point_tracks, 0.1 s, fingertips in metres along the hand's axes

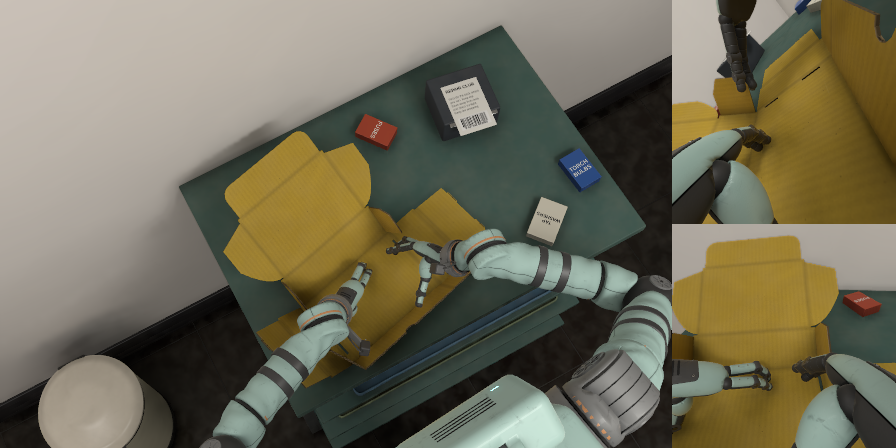R 125 102 1685, -51 69 51, -33 -71 62, 81, tips 13 -26 94, 19 105 96, 3 105 95. L 34 157 1754, 5 34 94, -37 88 -30, 81, tips 12 31 89, 18 -109 90, 4 -112 90. Base. Camera 2469, -5 -36 -93
0: (439.1, 233.8, 1.623)
1: (412.5, 298.4, 1.654)
2: (392.0, 257.8, 1.716)
3 thumb: (0.013, -0.026, 0.094)
4 index: (0.019, 0.105, 0.096)
5 middle: (0.003, 0.105, 0.095)
10: (350.6, 286.7, 1.642)
11: (343.2, 327.7, 1.739)
12: (362.2, 280.6, 1.769)
13 thumb: (0.012, 0.031, 0.089)
14 index: (0.018, -0.109, 0.090)
15 middle: (0.004, -0.112, 0.090)
base: (0.000, 0.000, 0.000)

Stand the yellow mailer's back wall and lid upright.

0: (435.5, 211.6, 1.600)
1: (414.9, 280.1, 1.628)
2: (390.5, 242.1, 1.691)
3 thumb: (0.013, -0.031, 0.089)
4 index: (0.018, 0.111, 0.089)
5 middle: (0.003, 0.111, 0.091)
10: (353.0, 287.1, 1.652)
11: (343.1, 328.7, 1.747)
12: (366.2, 284.0, 1.779)
13 thumb: (0.011, 0.029, 0.091)
14 index: (0.017, -0.109, 0.090)
15 middle: (0.007, -0.095, 0.098)
